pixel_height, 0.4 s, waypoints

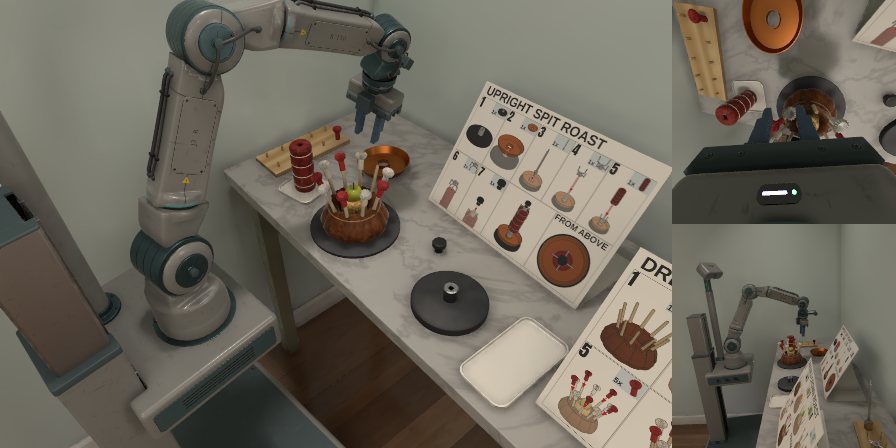R 30 590 959, -19 97 12, 76 22 -61, 34. Base. Camera 786, -4 67 75, 100 7 0

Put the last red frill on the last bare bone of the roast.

R348113167493500489504 B500500500
